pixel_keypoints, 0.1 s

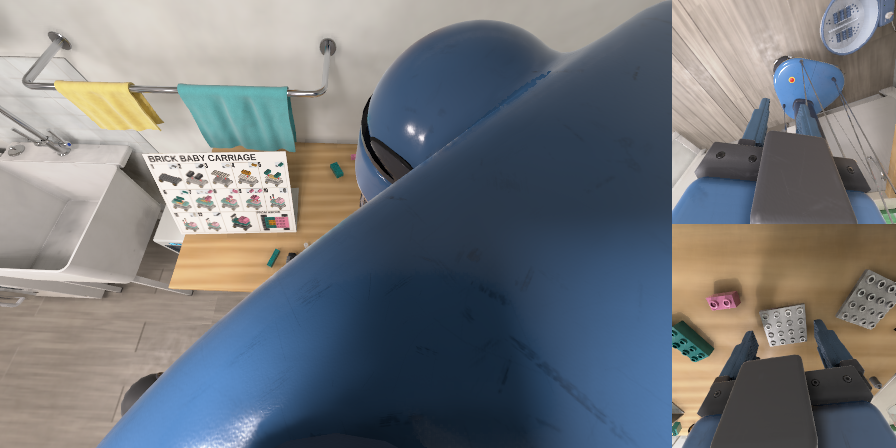R 155 -254 981, 0 41 91, 98 -17 7, 82. L -328 398 627, 0 41 91, 60 -73 33, 40. Base. Head -53 66. Camera 825, 0 -41 -91

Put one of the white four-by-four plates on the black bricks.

R541378515525412513549406513 L347740500 B500500500
